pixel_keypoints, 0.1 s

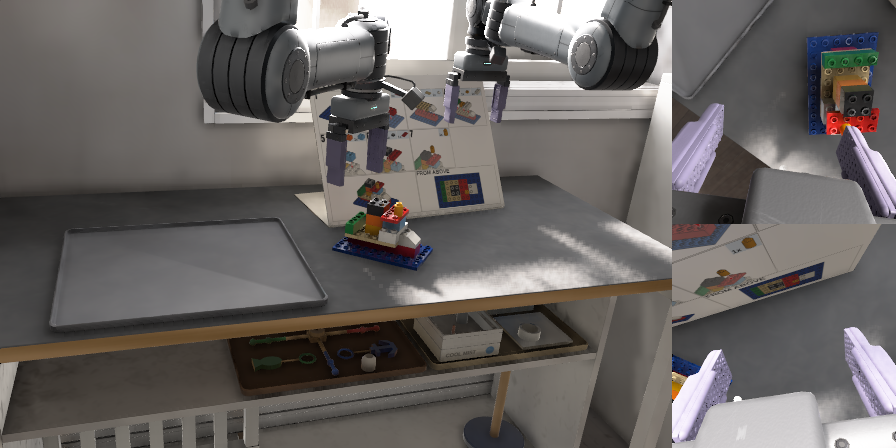R 276 -217 1311, -6 92 38, 95 -6 30, 94. L 32 -87 1061, -6 92 38, 63 -26 73, 94. Base. Camera 486, 6 -92 -38

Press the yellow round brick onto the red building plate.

R644247500610338500660337500 L512309490528410490485431489 B500500500
